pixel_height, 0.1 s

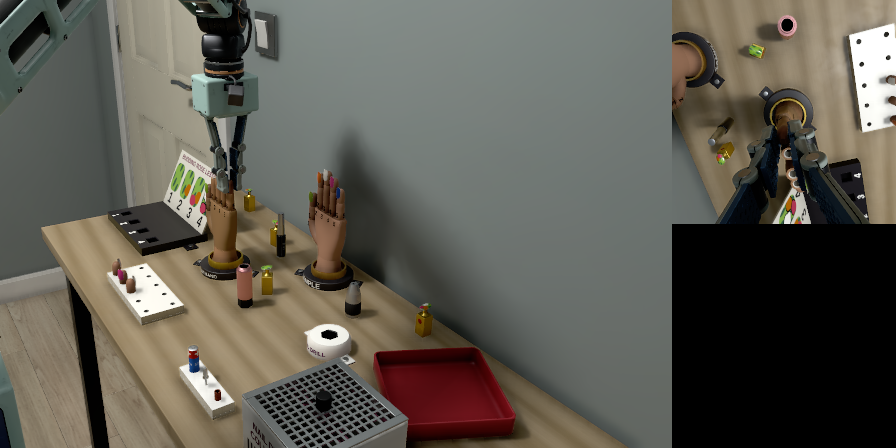R -175 386 1066, 0 100 1, -81 1 -59, 12. Base. Camera 575, 1 40 92, 100 -3 0

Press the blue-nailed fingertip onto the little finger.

R229179189500500500516 B500500500
